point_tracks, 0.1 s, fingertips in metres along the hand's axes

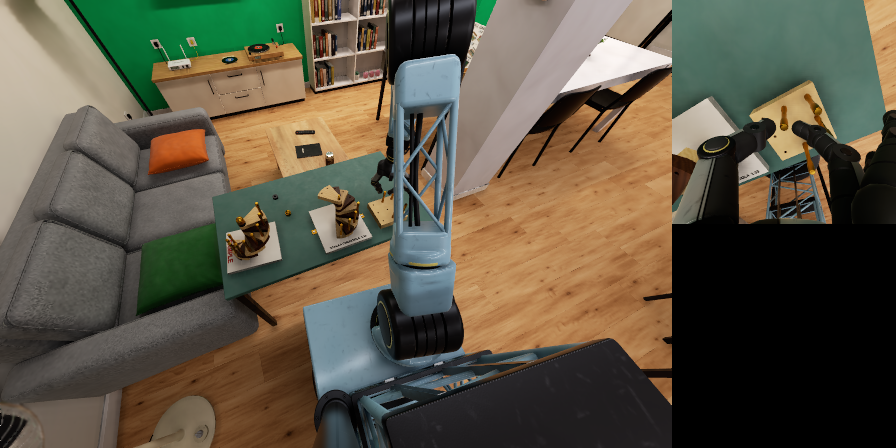R 226 -155 1024, 0 56 83, 99 14 -9, 21, tips 0 -23 176, 30 124 157, 0 21 178, -30 124 157. Base. Camera 1639, 0 -56 -83
0: (389.9, 169.2, 0.924)
1: (380.1, 188.6, 1.026)
2: (389.1, 189.7, 1.022)
3 thumb: (0.000, -0.023, 0.176)
4 index: (0.030, 0.124, 0.157)
5 middle: (0.000, 0.021, 0.178)
6 ring: (-0.030, 0.124, 0.157)
base: (0.000, 0.000, 0.000)

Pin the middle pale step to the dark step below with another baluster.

0: (389.4, 171.2, 0.932)
1: (380.6, 190.3, 1.033)
2: (387.8, 191.2, 1.030)
3 thumb: (0.000, -0.018, 0.176)
5 middle: (0.000, 0.016, 0.178)
